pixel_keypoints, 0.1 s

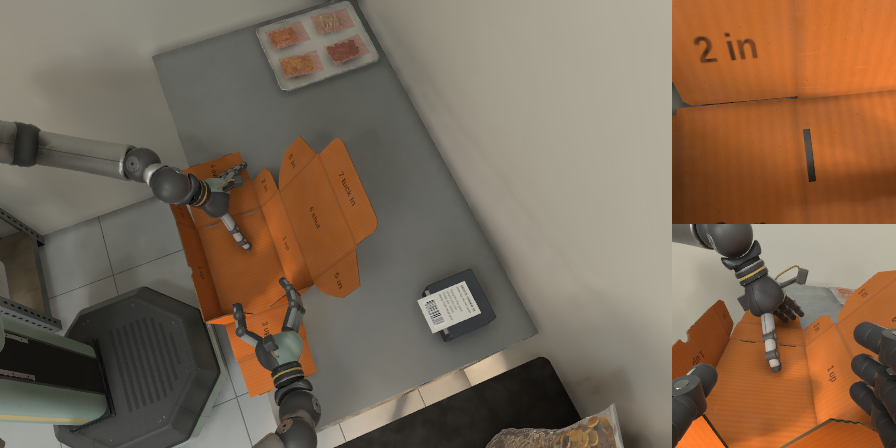R -147 153 1052, -35 -82 45, 91 -41 -4, 91, tips 0 -55 145, 23 54 147, 0 54 147, -23 54 147. L -222 -41 1271, 52 17 84, 20 93 -31, 126, tips 0 103 124, 23 -102 129, 0 -102 129, -23 -103 128. Base. Camera 1929, 0 -37 -93

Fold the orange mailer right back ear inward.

R445692502401627502454592501t500500500i500500500m500500500 L375465515413521517406438512t500484512i500500500m500500500r500514510 B500500500
